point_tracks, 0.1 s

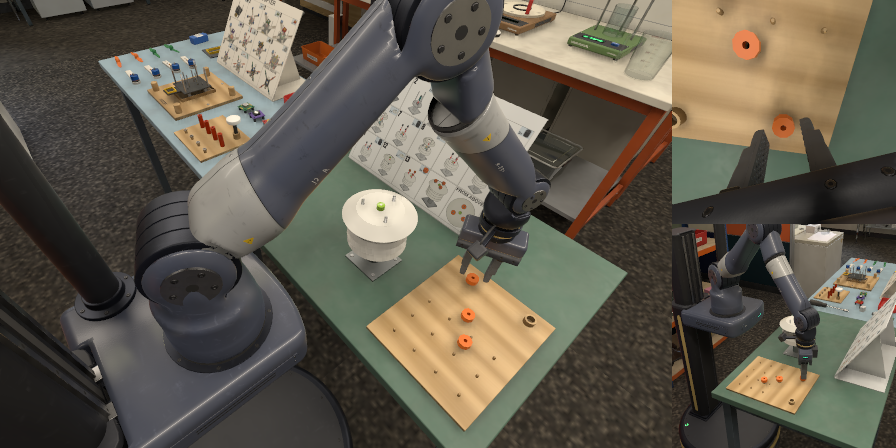R 282 95 738, -3 70 72, -91 -32 28, 36. Base. Camera 644, 2 -69 -72
0: (495.2, 229.5, 0.652)
1: (489.1, 275.2, 0.730)
2: (461.1, 265.3, 0.746)
base: (0.000, 0.000, 0.000)

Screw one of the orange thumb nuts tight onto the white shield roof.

0: (493.1, 234.0, 0.660)
1: (487.4, 278.2, 0.739)
2: (459.5, 269.3, 0.753)
